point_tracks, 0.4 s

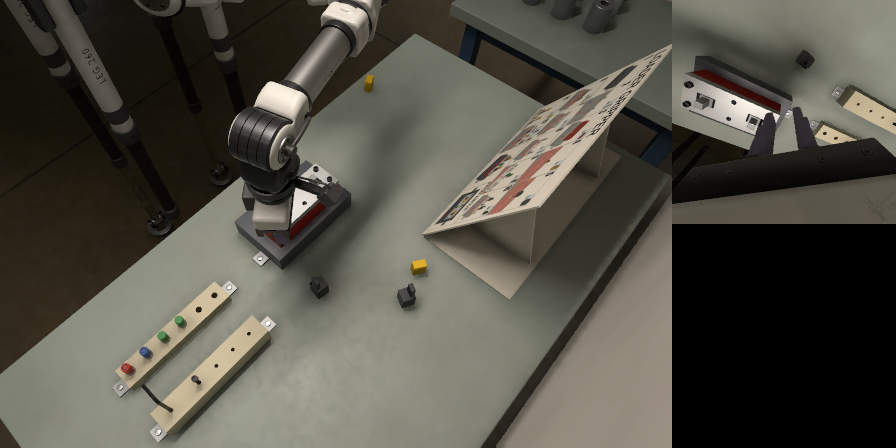R -85 7 797, 2 49 87, -5 87 -49, 26. Base. Camera 823, -2 -50 -87
0: (272.4, 185.8, 0.693)
1: (283.8, 215.2, 0.809)
2: (280.9, 239.9, 0.786)
base: (0.000, 0.000, 0.000)

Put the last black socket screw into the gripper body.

0: (231.4, 242.4, 0.658)
1: (241.7, 266.8, 0.772)
2: (253.4, 290.7, 0.752)
